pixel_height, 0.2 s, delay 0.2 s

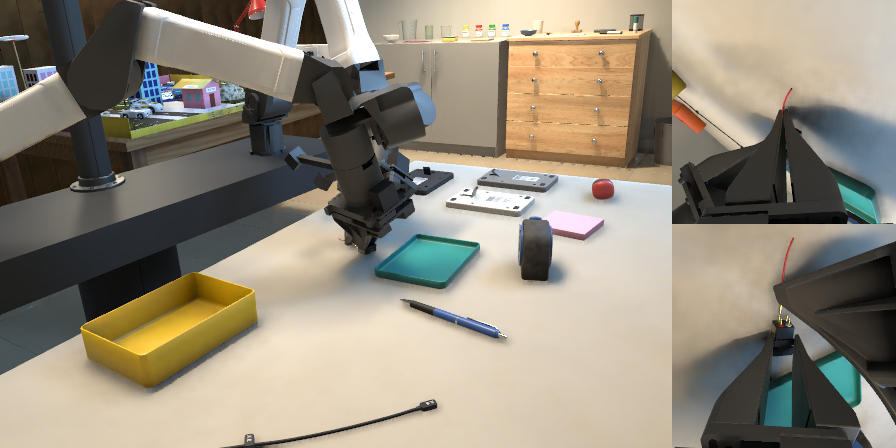R 21 324 809, 26 94 21, 75 -33 57, 16. L -1 333 844, -16 69 -70, 64 61 46, 1. Camera 345, -2 34 94, 100 6 0

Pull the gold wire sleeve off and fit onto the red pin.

R364239021500500500497 L350236014499501499499
